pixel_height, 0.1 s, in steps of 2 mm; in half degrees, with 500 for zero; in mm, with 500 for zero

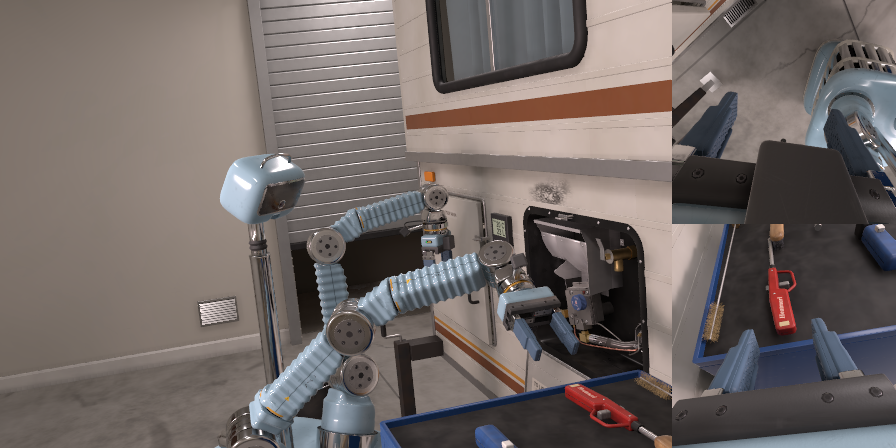R 321 402 1075, 16 47 -87, -98 0 -19, 56. L 238 434 1790, 0 100 0, -55 0 -84, 94. Camera 1320, -2 14 99, 99 11 0

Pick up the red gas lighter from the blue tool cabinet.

R553346459500500500500 L439276443500500500500
